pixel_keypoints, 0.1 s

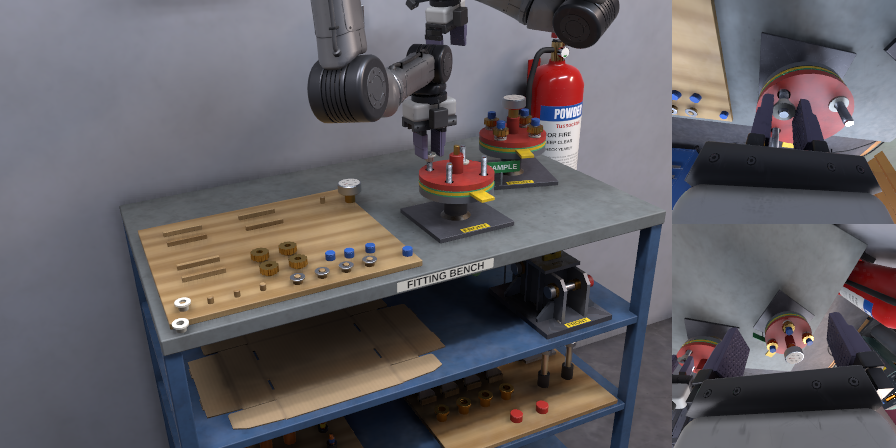R 258 -409 1604, 13 83 54, 60 -50 62, 94. L 188 -150 1395, 6 91 42, 93 -21 32, 26. Base. Camera 609, -6 -91 -42

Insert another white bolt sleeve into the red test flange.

L591305502599389501584394502 B500500500
